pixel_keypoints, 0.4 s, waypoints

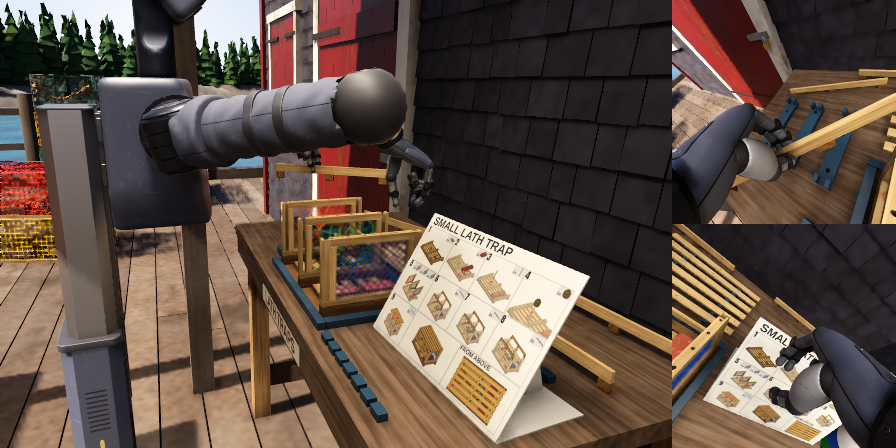R 146 -51 1026, -3 96 29, 93 -8 35, 29, tips 15 25 124, 23 69 125, 7 69 125, -10 40 66, -22 39 60. L -72 -183 1618, 23 94 26, -34 33 -88, 4, tips 15 -37 125, 24 -56 125, 7 -55 126, -10 -43 55, -22 -41 51. Base. Camera 545, 2 -96 -27

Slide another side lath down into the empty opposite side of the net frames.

R573375499556463498580461500t500500500i500500500m500500500r500500499l500500500 L468361499476415502478414497t503478492i498509496m499511494r500501500l501500501 B431501494
